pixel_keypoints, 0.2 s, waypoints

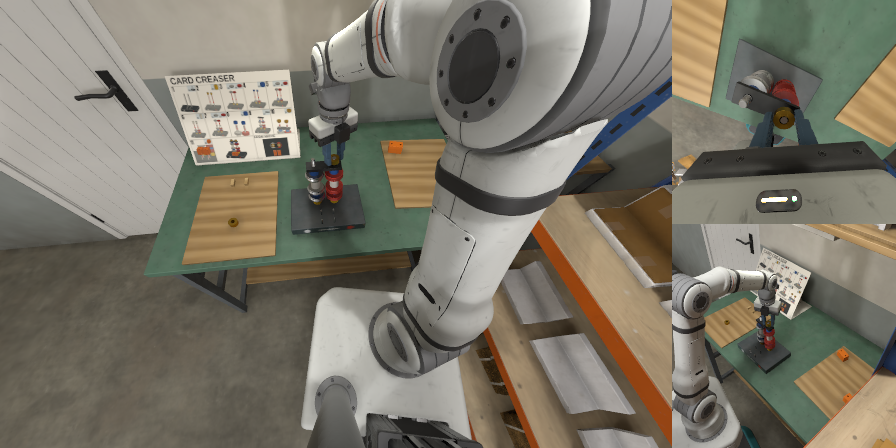R -5 -182 611, 0 53 85, 82 -49 31, 30. Base. Camera 646, 0 -53 -85

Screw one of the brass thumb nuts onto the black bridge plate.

R497338500488407495505392505 B500500500
